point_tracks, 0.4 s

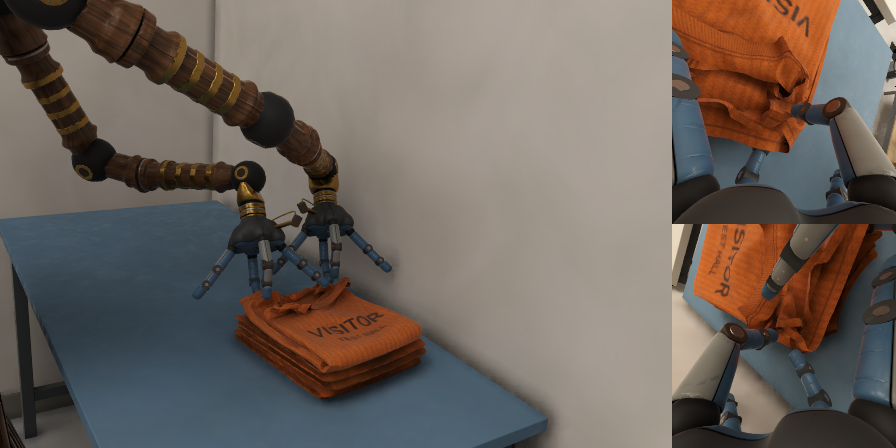R -10 122 1589, 9 94 -34, -23 35 91, 30, tips 0 -25 178, 142 0 161, 0 25 179, -143 0 161. L -160 157 1449, 16 94 -31, 32 -35 -88, 36, tips 0 28 178, 146 0 158, 0 -28 179, -143 0 161. Base. Camera 1489, 7 -95 -30
0: (326.7, 226.8, 1.630)
1: (333.2, 270.4, 1.567)
2: (328.5, 276.2, 1.612)
3: (0.000, -0.025, 0.178)
4: (0.142, 0.000, 0.161)
5: (0.000, 0.025, 0.179)
6: (-0.143, 0.000, 0.161)
10: (255.8, 242.6, 1.487)
11: (265.3, 290.7, 1.425)
12: (259.7, 297.2, 1.474)
13: (0.000, 0.028, 0.178)
14: (0.146, 0.000, 0.158)
15: (0.000, -0.028, 0.179)
16: (-0.143, 0.000, 0.161)
base: (0.000, 0.000, 0.000)

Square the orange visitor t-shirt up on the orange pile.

0: (319.2, 221.9, 1.651)
1: (325.3, 265.0, 1.587)
2: (320.5, 271.0, 1.638)
3: (0.000, -0.028, 0.179)
4: (0.146, 0.000, 0.157)
5: (0.000, 0.027, 0.179)
6: (-0.147, 0.000, 0.158)
10: (249.2, 237.7, 1.510)
11: (258.1, 285.0, 1.448)
12: (252.7, 291.5, 1.497)
15: (0.000, -0.028, 0.178)
16: (-0.146, 0.000, 0.157)
